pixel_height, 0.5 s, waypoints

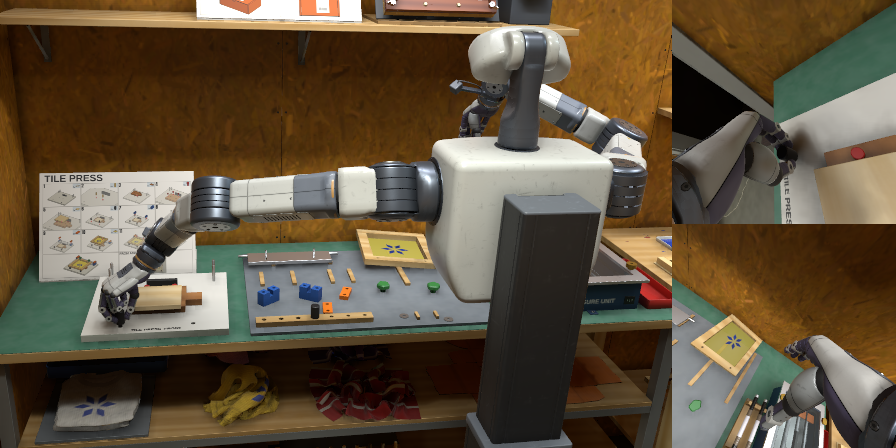R 373 463 1828, 0 100 0, -16 0 99, 96, tips 15 -12 123, 21 106 124, 4 106 125, -13 107 122, -28 104 102. L -481 819 1488, -4 100 -1, 91 4 41, 13, tips 15 -32 124, 24 -60 125, 6 -59 125, -10 -43 56, -22 -42 51. Base. Camera 869, 1 36 93, 100 -4 0

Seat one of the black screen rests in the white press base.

R469144405 L119316045500500500487t502481494i498510496m500509496r500500500l501501501 B500500500
